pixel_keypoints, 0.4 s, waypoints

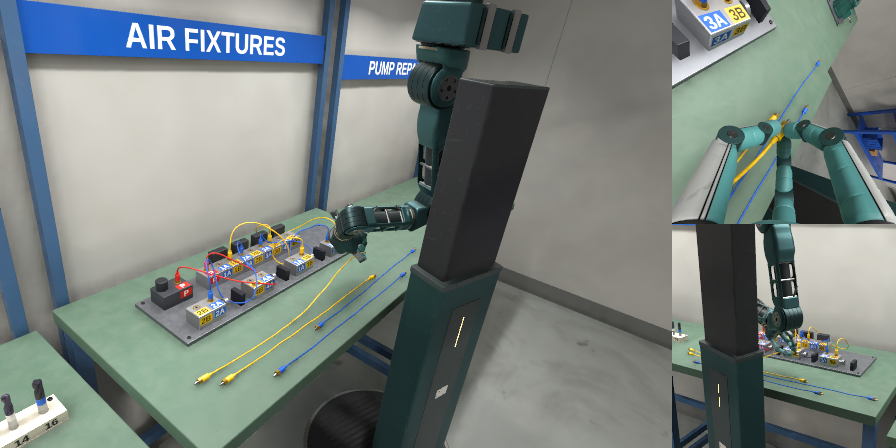R 77 86 1316, 41 40 82, 90 -6 -42, 7, tips 0 -13 152, 7 4 150, -13 8 152. Base. Camera 730, 12 -90 -41

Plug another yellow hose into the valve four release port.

R502461531514503508518505508t500508496i495497496m511494494 B500500500
